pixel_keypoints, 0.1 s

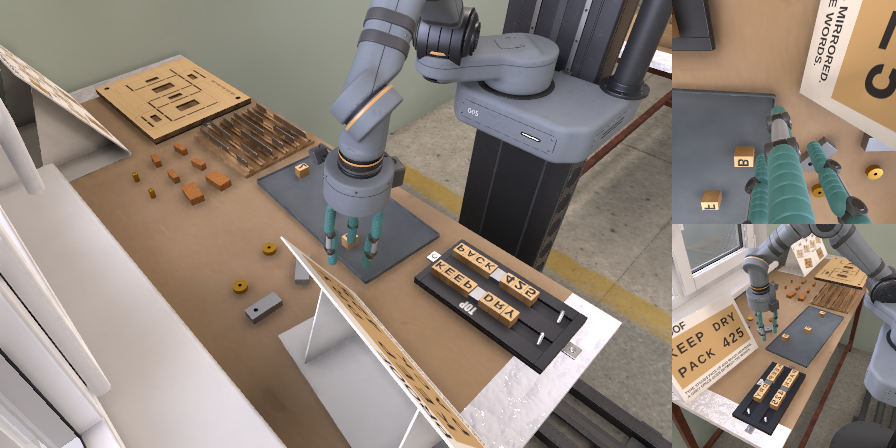R 25 47 831, -4 67 74, -9 74 -67, 51. Base. Camera 1474, -3 -73 -69

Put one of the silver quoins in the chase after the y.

R485459515492513510482557510 B500500500
